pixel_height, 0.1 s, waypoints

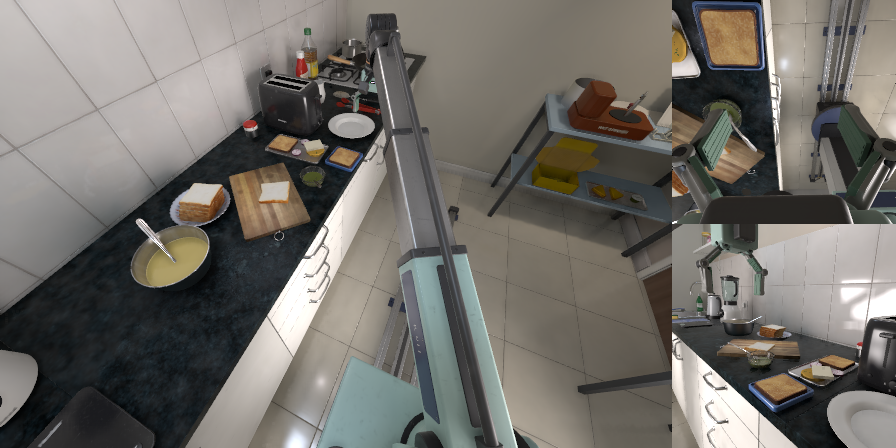R 116 430 807, 0 100 0, 91 0 -41, 96. Base. Camera 669, 0 78 62, 100 0 0

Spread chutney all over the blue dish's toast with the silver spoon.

hold
